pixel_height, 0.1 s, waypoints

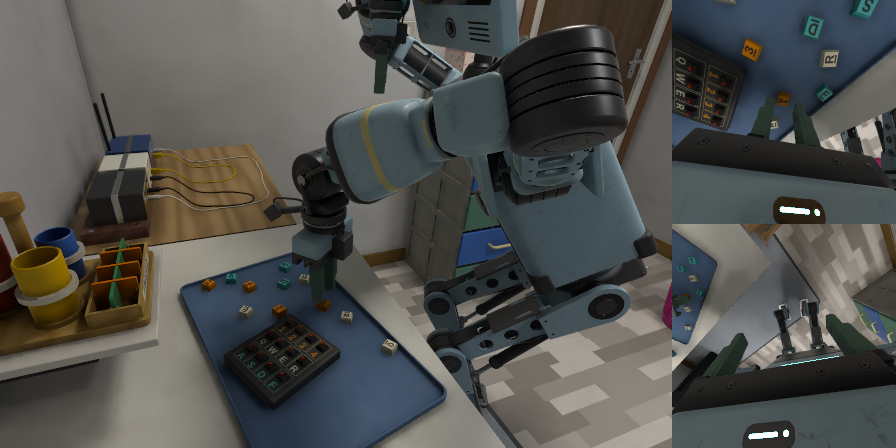R 98 142 890, 0 100 0, 14 0 99, 110. L -11 421 541, 1 100 -1, 49 1 87, 27. Base. Camera 467, 1 48 88, 100 -2 0

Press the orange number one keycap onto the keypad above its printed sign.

R380081325 L321290039500501501500 B500500500
